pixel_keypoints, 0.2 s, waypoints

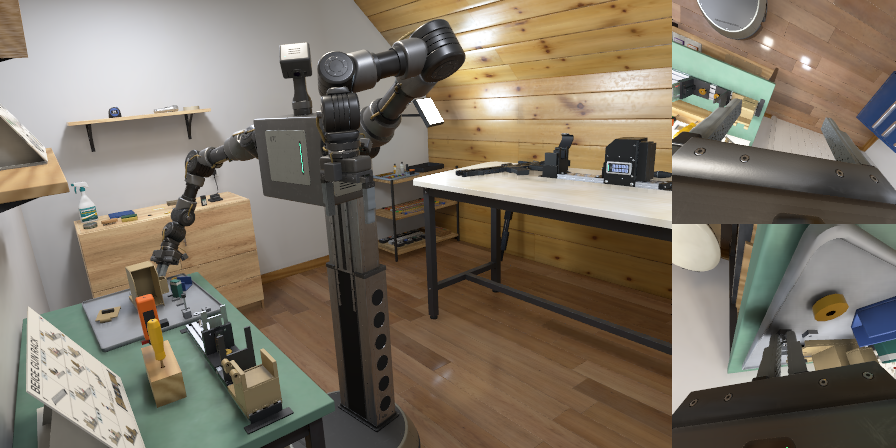R -714 224 1870, -17 90 -40, 92 0 -39, 10. L 28 -22 983, 9 96 27, 66 14 -74, 110. Base. Camera 1527, -9 -96 -27

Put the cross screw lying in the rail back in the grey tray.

R332541500319581501328583498 L507398500 B500500500
